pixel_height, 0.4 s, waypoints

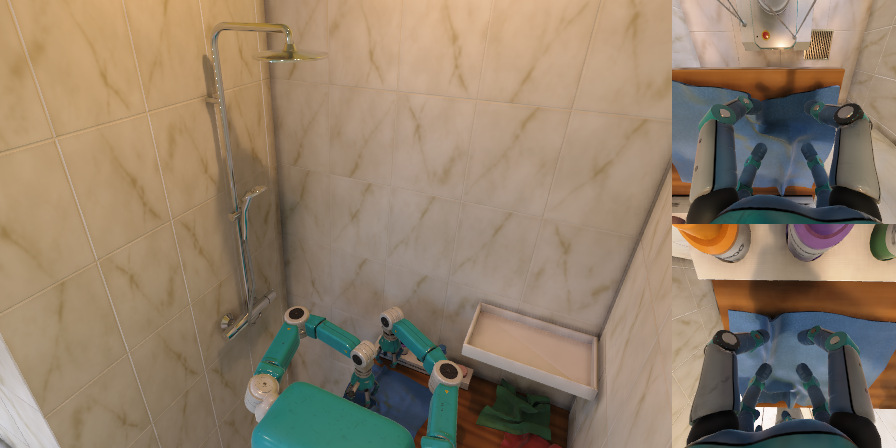R 201 1271 1179, 0 100 1, 29 1 -96, 46, tips 0 -30 123, 29 0 123, 0 29 122, -29 0 122. L 90 1291 1026, 1 100 0, -96 1 -28, 62, tips 0 38 123, 39 0 123, 0 -38 123, -39 0 123. Base. Camera 1357, 0 49 87, 100 0 0

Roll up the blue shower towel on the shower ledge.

R381359081500500500493t500501500i499500500m500498500r502500500 L357394060500498500474t500489499i486500498m500512498r513500498
